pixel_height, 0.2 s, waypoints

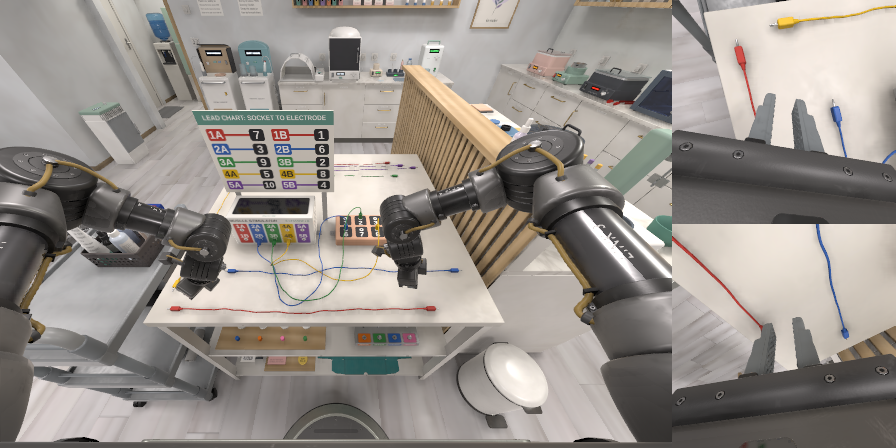R 229 599 357, 33 94 9, 25 -18 95, 21. L -404 598 344, -49 84 24, 42 -1 91, 21. Base. Head 0 45. Camera 692, 0 71 71, 100 0 0

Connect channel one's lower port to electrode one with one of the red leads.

R413287087492492485499 L189289089499484500500 B500500500 E501500
